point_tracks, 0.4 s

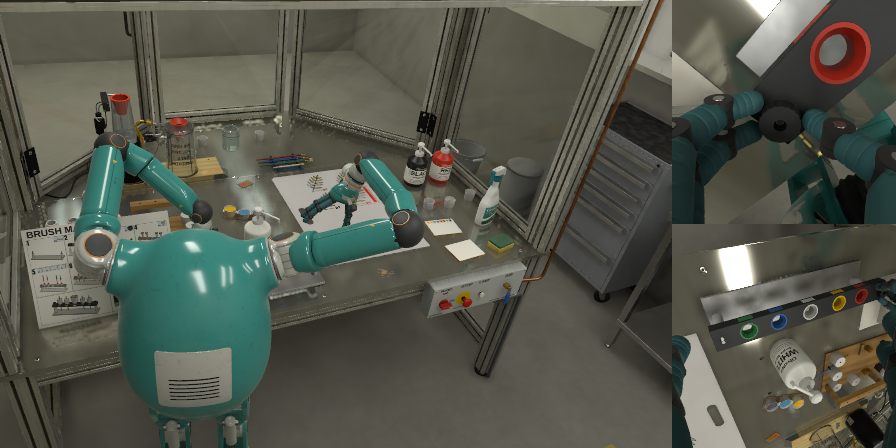R -30 -10 1710, -50 71 49, -81 -19 -56, 126, tips 0 -75 146, 12 74 147, -12 74 147. L -425 154 1786, -10 81 58, 90 32 -28, 26, tips 0 21 144, 12 -22 146, -12 -22 146. Base. Camera 1334, 11 -81 -58
0: (345.3, 190.9, 1.652)
1: (344.2, 224.4, 1.751)
2: (305.3, 215.2, 1.669)
3: (0.000, -0.075, 0.146)
4: (0.012, 0.074, 0.147)
5: (-0.012, 0.074, 0.147)
10: (200.9, 241.6, 1.716)
11: (208.3, 273.5, 1.779)
12: (196.3, 268.5, 1.792)
13: (0.000, 0.021, 0.144)
14: (0.012, -0.022, 0.146)
15: (-0.012, -0.022, 0.146)
base: (0.000, 0.000, 0.000)

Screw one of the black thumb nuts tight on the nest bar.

0: (345.3, 190.7, 1.651)
1: (344.2, 224.2, 1.751)
2: (305.3, 215.0, 1.669)
10: (201.0, 241.5, 1.717)
11: (209.3, 269.2, 1.797)
12: (195.1, 272.5, 1.778)
